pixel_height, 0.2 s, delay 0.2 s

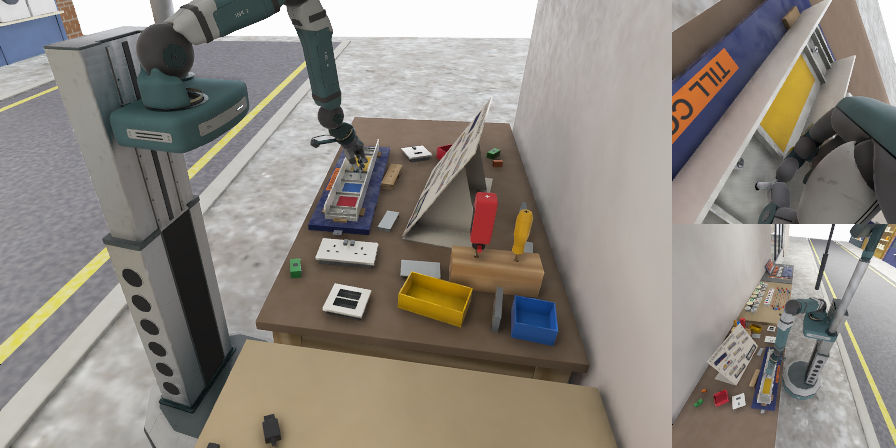R 64 647 1309, 31 92 -26, 36 13 92, 0, tips 18 35 106, 19 54 108, 6 45 65. Base. Camera 688, -2 54 84, 100 3 0

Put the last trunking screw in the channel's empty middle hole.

R361172037500500500501t501504498i501498498m500500500 B500500500
